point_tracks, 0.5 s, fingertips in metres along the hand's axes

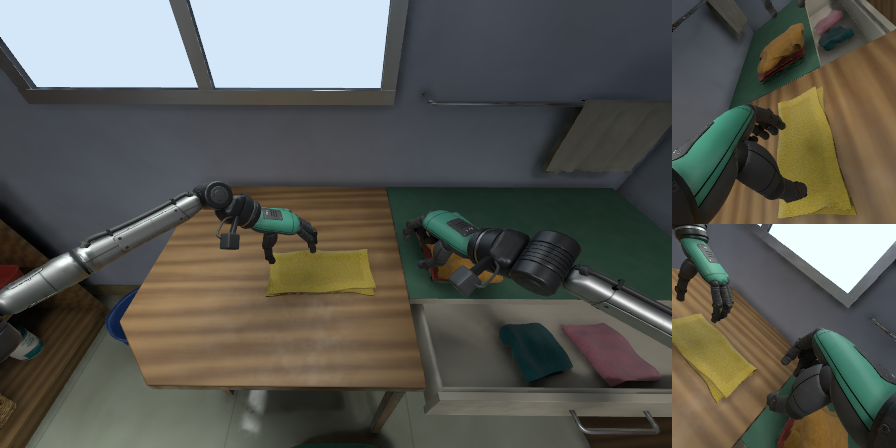R 155 49 528, -24 45 86, -38 -86 34, 28, tips 15 17 124, 15 77 126, 6 44 74, -10 40 66, -21 39 60. L -103 68 626, 8 70 70, -95 28 -16, 81, tips 16 0 124, 21 -96 125, 4 -95 125, -13 -95 122, -27 -92 108. Base. Head 0 41. Camera 1375, 0 -71 -70
0: (451.6, 220.0, 0.425)
1: (420.0, 259.2, 0.520)
2: (408.2, 237.4, 0.536)
3 thumb: (0.015, 0.017, 0.124)
4 index: (0.015, 0.077, 0.126)
5 middle: (0.006, 0.044, 0.074)
6 ring: (-0.010, 0.040, 0.066)
7 little: (-0.021, 0.039, 0.060)
10: (278.9, 214.8, 0.542)
11: (269.5, 258.6, 0.618)
12: (311.6, 245.9, 0.635)
13 thumb: (0.016, 0.000, 0.124)
14 index: (0.021, -0.096, 0.125)
15 middle: (0.004, -0.095, 0.125)
16 ring: (-0.013, -0.095, 0.122)
17 little: (-0.027, -0.092, 0.108)
base: (0.000, 0.000, 0.000)
head: (-0.001, 0.720)

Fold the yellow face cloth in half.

0: (451.7, 220.1, 0.425)
1: (420.0, 259.2, 0.520)
2: (408.2, 237.5, 0.536)
4 index: (0.015, 0.076, 0.126)
6 ring: (-0.010, 0.041, 0.066)
7 little: (-0.021, 0.039, 0.059)
10: (311.6, 220.0, 0.577)
11: (298.5, 257.2, 0.659)
12: (334.4, 252.8, 0.664)
13 thumb: (0.015, -0.012, 0.125)
14 index: (0.021, -0.090, 0.126)
15 middle: (0.004, -0.091, 0.125)
16 ring: (-0.013, -0.090, 0.122)
17 little: (-0.028, -0.093, 0.108)
head: (-0.002, 0.720)
